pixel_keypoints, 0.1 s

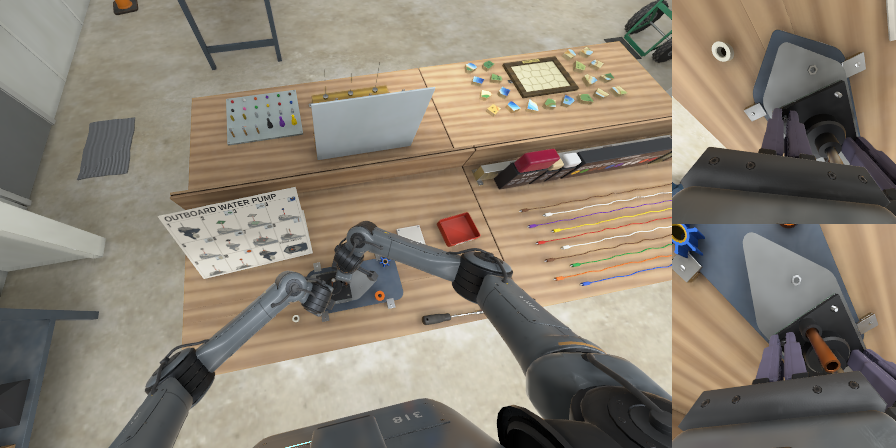R 30 177 880, -3 40 92, -25 88 -40, 9. L -47 264 848, 3 32 95, 44 -86 28, 9. Base. Head -12 69. Camera 967, 0 -36 -93

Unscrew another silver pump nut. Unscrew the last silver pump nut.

R510559500506568498508575503 L482609500486607499486615501 B500500500
